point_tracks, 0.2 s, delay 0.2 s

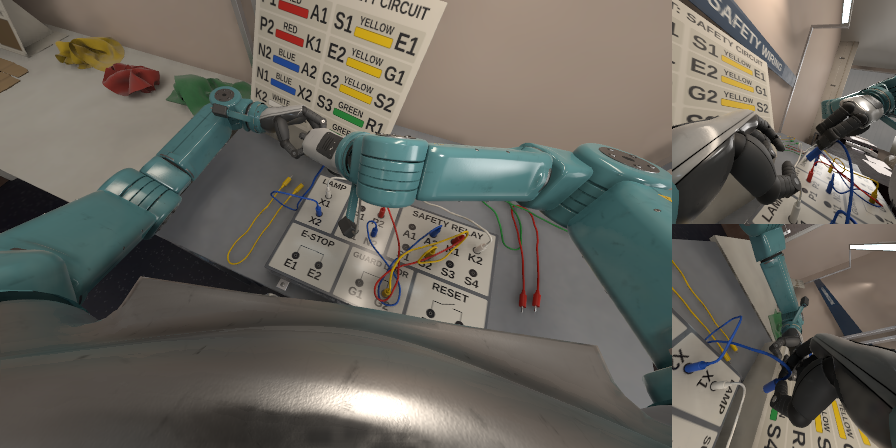R -8 -124 443, 14 -8 99, -80 -59 6, 0, tips 18 36 106, 20 53 109, 6 45 63. L -46 -159 482, 57 82 0, -82 56 10, 9, tips 17 -30 107, 18 -64 108, 6 -43 74. Base. Camera 1354, 0 -44 -90
0: (317.9, 143.9, 0.324)
1: (334.8, 163.2, 0.442)
2: (326.7, 157.4, 0.443)
3: (0.018, 0.036, 0.106)
4: (0.020, 0.053, 0.109)
5: (0.006, 0.045, 0.063)
10: (282.2, 103.4, 0.483)
11: (308.2, 153.4, 0.484)
12: (319.3, 145.2, 0.481)
13: (0.017, -0.030, 0.107)
14: (0.018, -0.064, 0.108)
15: (0.006, -0.043, 0.074)
base: (0.000, 0.000, 0.000)

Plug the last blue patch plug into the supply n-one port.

0: (334.5, 155.4, 0.324)
1: (347.7, 184.5, 0.439)
2: (340.6, 177.8, 0.443)
3: (0.019, 0.043, 0.103)
4: (0.021, 0.046, 0.105)
10: (281.9, 97.4, 0.483)
11: (300.9, 152.8, 0.503)
12: (312.6, 146.9, 0.500)
13: (0.017, -0.029, 0.106)
15: (0.006, -0.044, 0.075)
